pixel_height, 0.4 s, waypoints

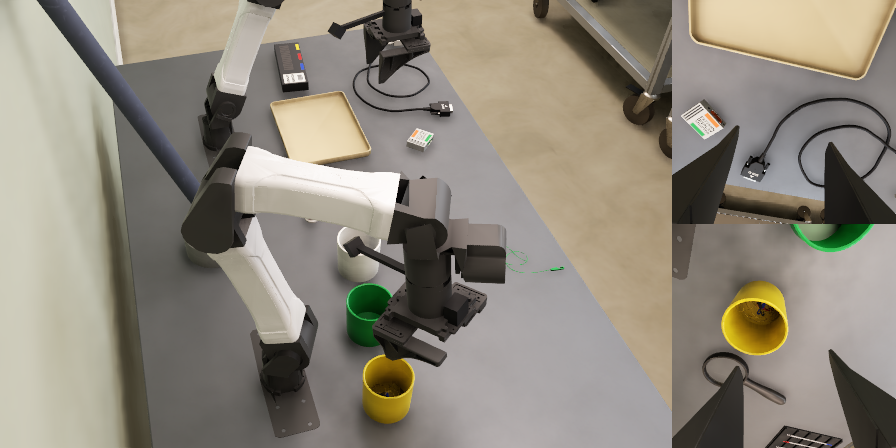R 98 833 596, 12 99 -9, 60 0 80, 75. L 83 853 1282, 3 100 -1, -28 2 96, 75. Camera 977, 0 72 70, 100 0 0

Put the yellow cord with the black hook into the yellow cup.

R436296178505498504500 L374068124
